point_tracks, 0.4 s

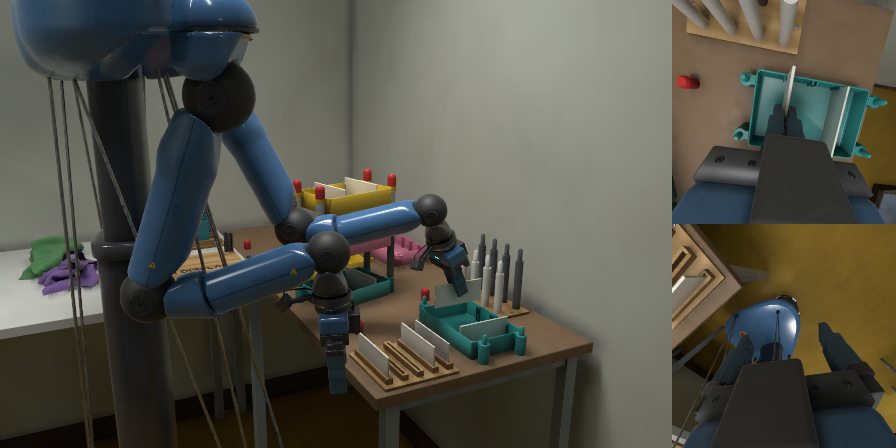R 4 263 1073, 8 96 26, -1 27 -96, 94. L 296 156 1441, 38 83 40, 41 24 -88, 7. Base. Camera 636, -1 -96 -27
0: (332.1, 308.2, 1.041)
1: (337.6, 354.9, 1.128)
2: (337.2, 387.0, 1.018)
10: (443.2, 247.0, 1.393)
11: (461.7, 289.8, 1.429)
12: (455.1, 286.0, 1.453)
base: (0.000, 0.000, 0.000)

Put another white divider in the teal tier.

0: (331.8, 308.1, 1.041)
1: (337.4, 354.8, 1.128)
2: (336.9, 386.9, 1.018)
10: (443.4, 249.1, 1.394)
11: (461.0, 291.2, 1.434)
12: (456.1, 288.3, 1.451)
